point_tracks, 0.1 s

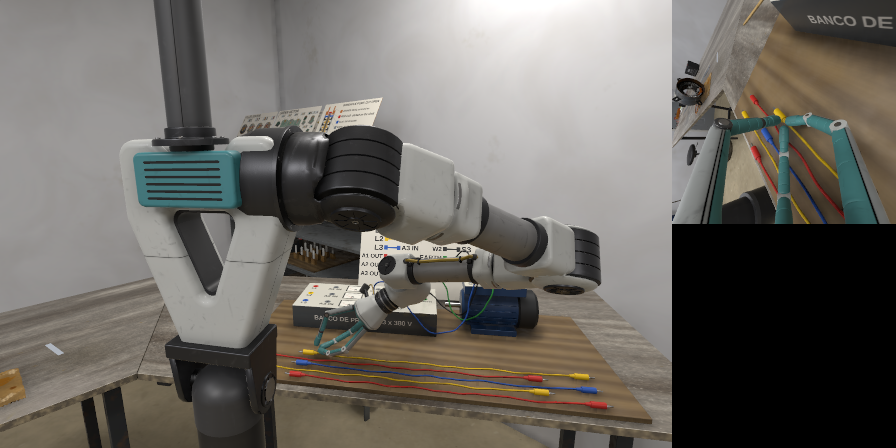R -39 318 1030, -75 60 28, 64 77 4, 7, tips 0 -12 198, 8 5 197, -7 4 197. Base. Camera 1461, -3 -98 -21
0: (355.1, 321.1, 0.996)
1: (316.6, 341.8, 1.030)
2: (323.3, 349.7, 1.031)
3: (0.000, -0.012, 0.198)
4: (0.008, 0.005, 0.197)
5: (-0.007, 0.004, 0.197)
base: (0.000, 0.000, 0.000)

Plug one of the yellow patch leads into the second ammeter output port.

0: (354.9, 325.1, 0.998)
1: (316.7, 346.1, 1.032)
2: (323.2, 353.7, 1.033)
4: (0.008, 0.005, 0.198)
5: (-0.009, 0.005, 0.198)
